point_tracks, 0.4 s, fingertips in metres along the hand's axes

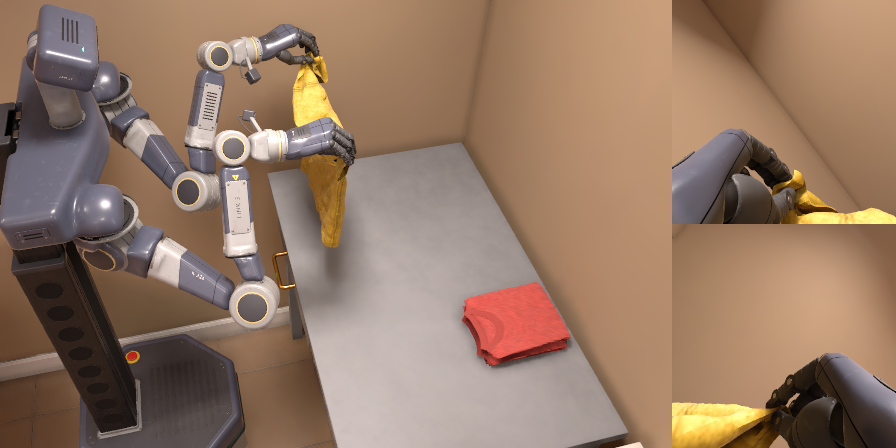R 20 -145 1354, 69 37 62, 69 -60 -40, 0, tips 17 47 122, 27 55 126, 3 50 125, -12 47 122, -27 49 110. L -60 -391 1587, 62 24 74, -62 73 28, 0, tips 16 -46 121, 20 -61 126, 5 -57 125, -13 -52 122, -27 -54 109. Base. Camera 2180, 0 -68 -73
0: (302.4, 123.3, 1.279)
1: (341.7, 154.2, 1.358)
2: (348.6, 147.7, 1.350)
3 thumb: (0.017, 0.047, 0.122)
4 index: (0.027, 0.055, 0.126)
5 middle: (0.003, 0.050, 0.125)
6 ring: (-0.012, 0.047, 0.122)
7 little: (-0.027, 0.049, 0.110)
10: (274.6, 34.6, 1.498)
11: (307.0, 60.8, 1.590)
12: (312.2, 54.1, 1.585)
13 thumb: (0.016, -0.046, 0.121)
14 index: (0.020, -0.061, 0.126)
15 middle: (0.005, -0.057, 0.125)
16 ring: (-0.013, -0.052, 0.122)
17 little: (-0.027, -0.054, 0.109)
base: (0.000, 0.000, 0.000)

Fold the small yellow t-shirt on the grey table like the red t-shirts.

0: (304.9, 126.7, 1.275)
1: (344.0, 157.3, 1.354)
2: (350.9, 150.9, 1.346)
3 thumb: (0.018, 0.068, 0.110)
4 index: (0.019, 0.036, 0.117)
5 middle: (0.004, 0.043, 0.121)
10: (276.6, 36.4, 1.493)
11: (308.9, 62.5, 1.586)
12: (314.1, 55.7, 1.580)
13 thumb: (0.018, -0.066, 0.111)
14 index: (0.020, -0.042, 0.118)
15 middle: (0.005, -0.050, 0.121)
16 ring: (-0.013, -0.053, 0.122)
base: (0.001, -0.002, 0.000)
